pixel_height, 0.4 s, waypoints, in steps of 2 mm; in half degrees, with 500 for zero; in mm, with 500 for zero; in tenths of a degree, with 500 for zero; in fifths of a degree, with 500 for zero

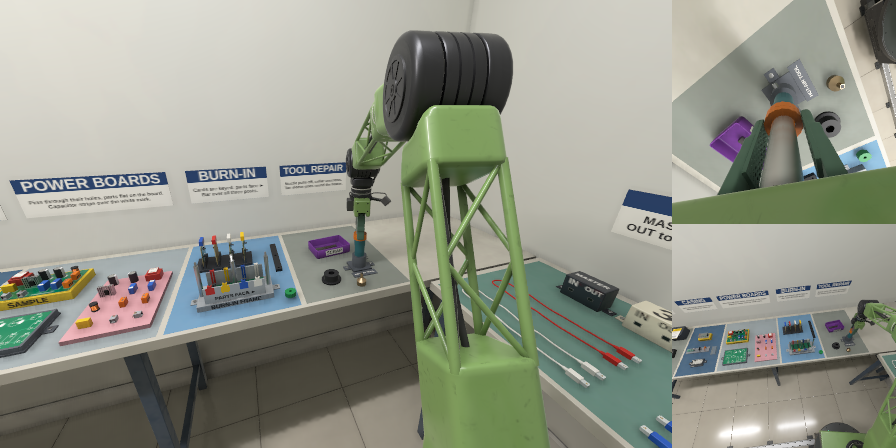R 79 368 812, 0 100 0, 2 0 -100, 42. Base. Head -10 22. Camera 1248, 0 37 93, 100 0 0

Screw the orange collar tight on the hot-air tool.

R359235440500503500511 B500500500 E499500
